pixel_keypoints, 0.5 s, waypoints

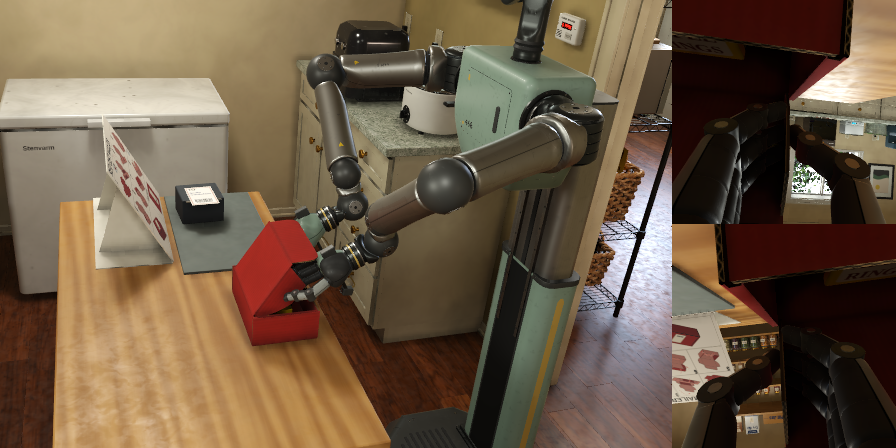R -164 65 1723, -88 48 -6, 29 42 -86, 0, tips 0 -9 144, 23 6 147, 0 5 146, -23 5 145. L -102 150 1560, -87 49 -10, 36 47 -81, 0, tips 0 9 144, 23 -5 146, 0 -5 146, -23 -5 145. Base. Camera 1821, 9 -89 -45

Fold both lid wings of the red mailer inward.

R476507503431538501433543501t500524486i500486493m500488494r500490495 L501562501455606501452598501t500480490i500511495m500512495r500507497 B500500500
